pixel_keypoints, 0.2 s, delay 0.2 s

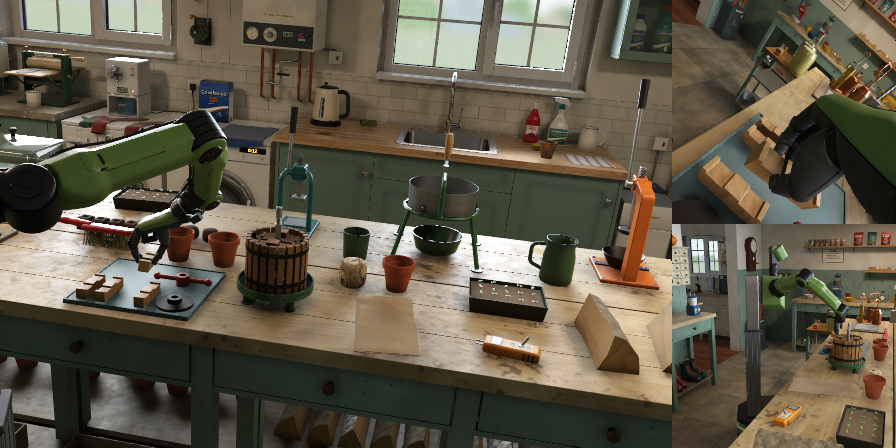R -466 84 1665, -26 91 33, -97 -22 -14, 21, tips 15 30 124, 23 66 125, 6 66 125, -10 43 56. Base. Camera 766, 7 -94 -33

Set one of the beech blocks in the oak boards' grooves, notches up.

R320483500317551500307548501t502520494i499489497m499491497r500500500 B500500504
